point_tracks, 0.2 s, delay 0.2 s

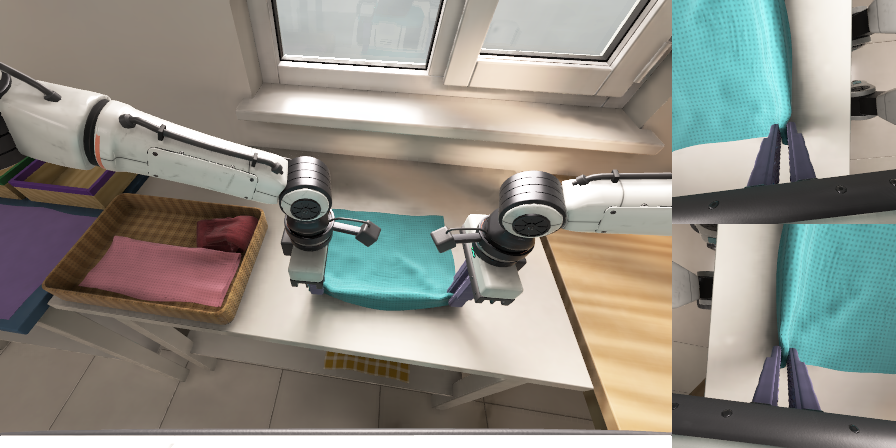R 226 136 533, 0 61 79, 9 -79 61, 11. L -36 116 549, 0 61 79, -10 79 -61, 11. Base. Head 0 52. Camera 1296, 0 -61 -79
0: (480.8, 263.2, 0.438)
1: (456.5, 303.0, 0.524)
2: (453.8, 287.6, 0.542)
10: (312.4, 249.5, 0.454)
11: (315.5, 290.3, 0.539)
12: (317.7, 275.8, 0.558)
base: (0.000, 0.000, 0.000)
head: (0.000, 0.909)

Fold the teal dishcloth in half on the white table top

0: (521.8, 232.4, 0.366)
1: (485.7, 283.1, 0.453)
2: (481.6, 269.1, 0.468)
10: (319.8, 222.9, 0.375)
11: (322.3, 274.5, 0.462)
12: (323.6, 261.0, 0.478)
head: (-0.002, 0.909)
